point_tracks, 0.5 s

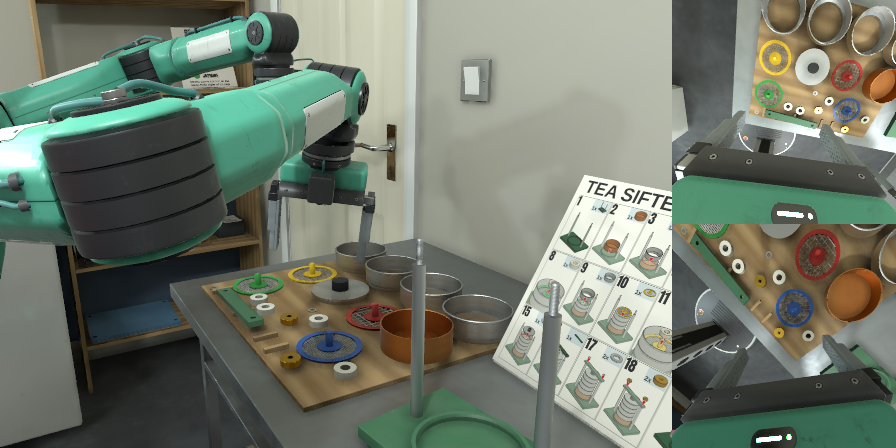R -25 29 783, -10 92 38, 99 12 -4, 110. L -106 -127 1030, 2 96 26, 51 22 -83, 110. Base. Camera 419, -2 -97 -26
0: (324.9, 161.1, 0.737)
1: (270.3, 238.4, 0.786)
2: (363.3, 250.1, 0.781)
10: (273.6, 85.4, 0.998)
11: (292.6, 157.5, 0.976)
12: (262.2, 149.3, 1.084)
base: (0.000, 0.000, 0.000)

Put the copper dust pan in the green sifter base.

0: (326.6, 146.0, 0.751)
1: (283.8, 225.7, 0.810)
2: (370.2, 237.8, 0.766)
10: (273.4, 85.9, 0.999)
11: (292.4, 158.0, 0.976)
12: (262.0, 149.7, 1.084)
